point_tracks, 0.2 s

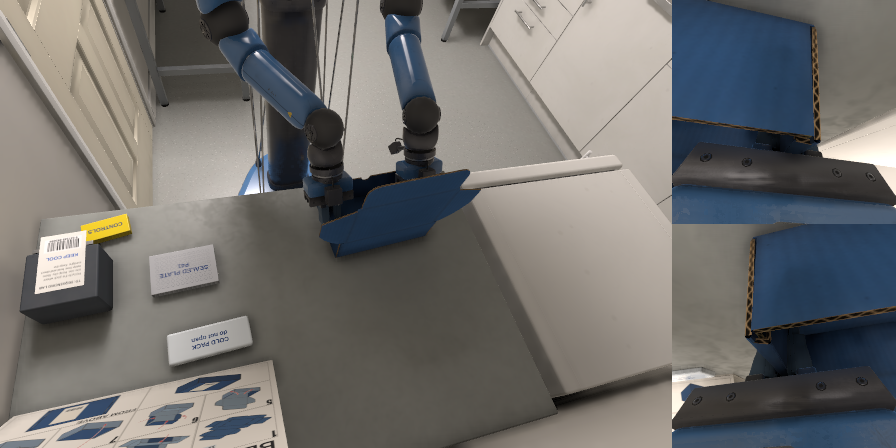R -12 9 843, 5 86 50, 94 -21 26, 13. L 193 -34 909, 6 87 49, 94 -21 26, 13. Base. Camera 756, 12 -51 -85
0: (326.4, 177.2, 0.783)
1: (322.5, 228.8, 0.839)
2: (336.7, 225.7, 0.848)
10: (418.2, 160.9, 0.850)
11: (422.1, 207.2, 0.913)
12: (409.8, 210.0, 0.905)
base: (0.000, 0.000, 0.000)

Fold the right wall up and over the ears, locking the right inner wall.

0: (324.6, 183.1, 0.806)
1: (324.6, 233.7, 0.857)
2: (333.1, 231.8, 0.863)
10: (417.2, 162.3, 0.855)
11: (418.9, 209.2, 0.914)
12: (411.4, 210.9, 0.909)
